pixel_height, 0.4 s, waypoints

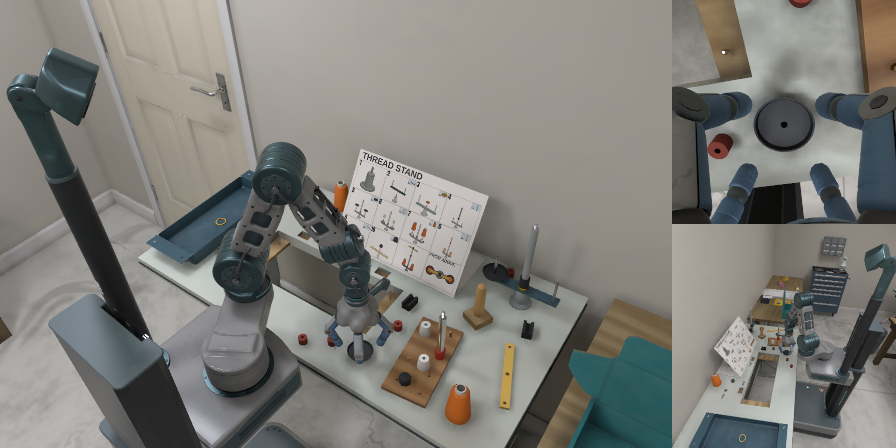R -18 1154 904, 0 100 1, -3 1 -100, 84, tips 0 -52 158, 51 0 157, 0 51 157, -51 0 157. Base. Camera 1206, -4 65 76, 100 7 0

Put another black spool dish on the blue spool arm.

R359347022500500500501i500500500m500501500r499500500 B500500500
